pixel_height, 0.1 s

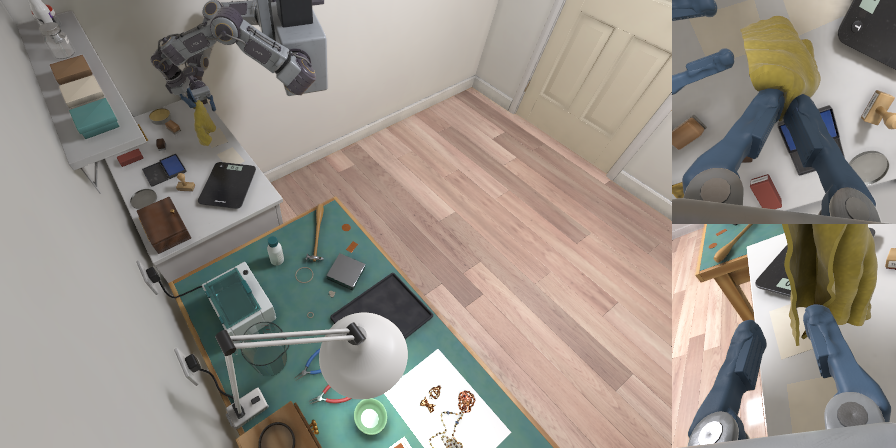R -512 964 1277, 45 27 -85, -88 0 -47, 26. L -535 886 1209, 24 97 1, 0 1 -100, 2. Base. Camera 1182, 0 81 59, 100 1 0

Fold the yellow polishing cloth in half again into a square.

R208110219 L191102296500500500503
